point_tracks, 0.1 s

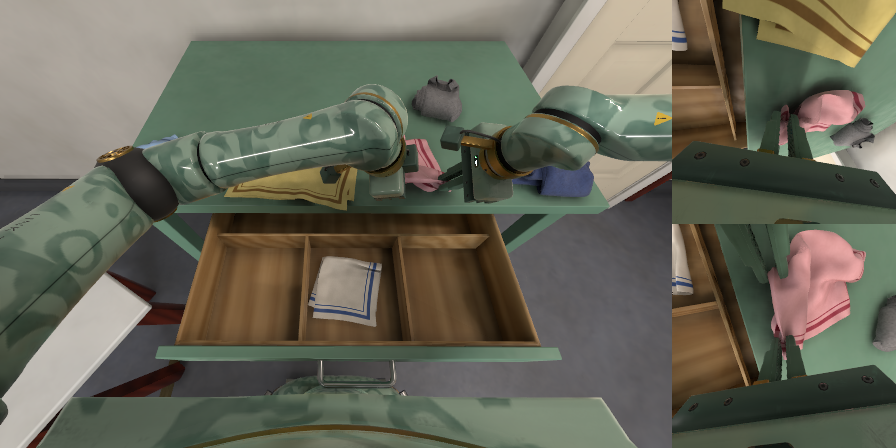R 209 -79 485, -19 12 97, -1 -99 12, 8. L 117 -86 485, 39 11 92, 0 -99 12, 12. Base. Head 0 60. Camera 1186, 0 -50 -87
0: (497.0, 158.1, 0.368)
1: (446.0, 188.3, 0.483)
2: (445.1, 173.9, 0.486)
10: (382.8, 155.7, 0.375)
11: (396.3, 169.6, 0.486)
12: (396.8, 186.0, 0.483)
base: (0.000, 0.000, 0.000)
head: (0.001, 1.047)

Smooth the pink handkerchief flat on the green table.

0: (498.7, 156.9, 0.364)
1: (447.4, 194.9, 0.477)
2: (445.6, 167.5, 0.484)
10: (383.4, 154.5, 0.371)
11: (396.7, 166.1, 0.483)
12: (397.5, 189.8, 0.477)
